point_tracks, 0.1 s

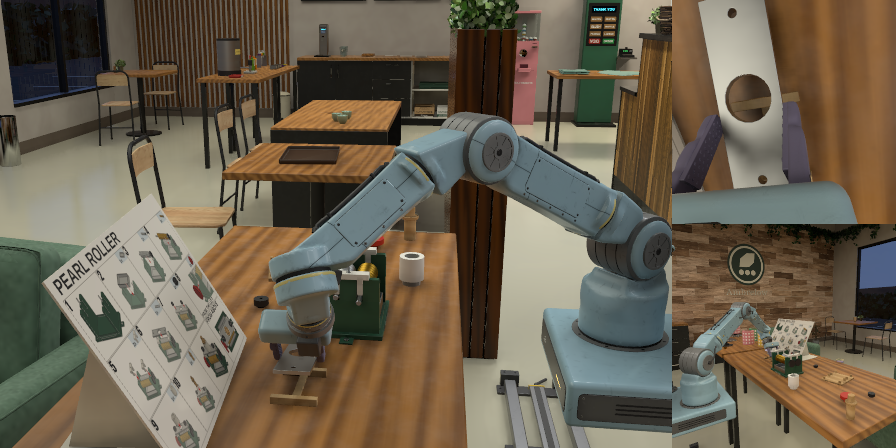R -30 201 1126, 7 67 73, 99 3 -13, 56. Base. Camera 547, 0 -96 -27
0: (308.0, 307.2, 1.037)
1: (291.8, 351.5, 1.130)
2: (340.0, 354.2, 1.121)
base: (0.000, 0.000, 0.000)

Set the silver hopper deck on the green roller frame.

0: (308.0, 273.3, 1.023)
1: (294.5, 320.7, 1.116)
2: (336.9, 323.0, 1.108)
